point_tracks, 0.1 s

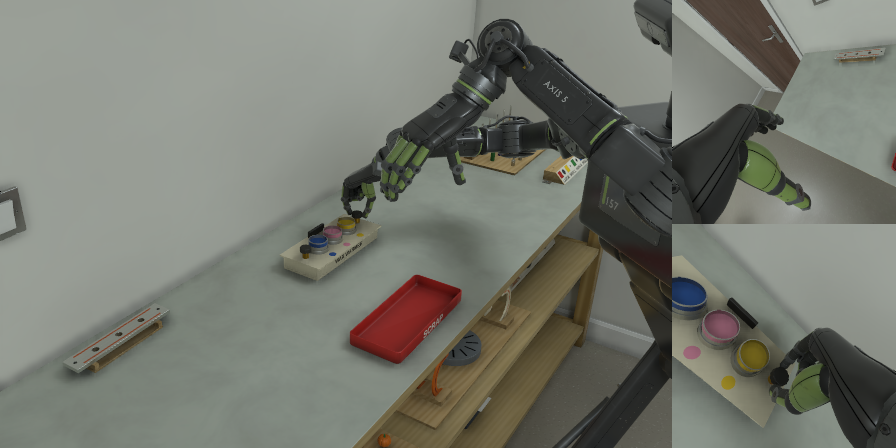R 56 -31 1827, 0 88 47, -91 -20 37, 14, tips 16 28 124, 15 69 126, 7 44 64, -9 41 57, -22 42 52. L 131 -61 1065, 0 89 46, 95 -14 28, 96, tips 15 12 123, 21 -106 124, 4 -106 125, -13 -107 122, -28 -104 102. Base. Camera 885, 0 -89 -46
0: (357.8, 167.4, 1.771)
1: (363.1, 212.0, 1.821)
2: (350.9, 209.4, 1.833)
3: (0.016, 0.028, 0.124)
4: (0.015, 0.069, 0.126)
5: (0.007, 0.044, 0.064)
6: (-0.009, 0.041, 0.057)
7: (-0.022, 0.042, 0.052)
10: (427.9, 103.6, 1.010)
11: (458.3, 176.7, 1.081)
12: (386.8, 186.6, 1.049)
13: (0.015, 0.012, 0.123)
14: (0.021, -0.106, 0.124)
15: (0.004, -0.106, 0.125)
16: (-0.013, -0.107, 0.122)
17: (-0.028, -0.104, 0.102)
base: (0.000, 0.000, 0.000)

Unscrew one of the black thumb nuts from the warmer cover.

0: (357.4, 167.3, 1.772)
1: (360.8, 213.0, 1.817)
2: (352.2, 208.3, 1.840)
3: (0.016, 0.027, 0.124)
4: (0.015, 0.068, 0.125)
5: (0.007, 0.045, 0.064)
6: (-0.010, 0.042, 0.057)
7: (-0.021, 0.042, 0.052)
10: (427.5, 103.8, 1.010)
11: (458.0, 176.8, 1.081)
12: (386.5, 186.8, 1.049)
base: (0.000, 0.000, -0.001)
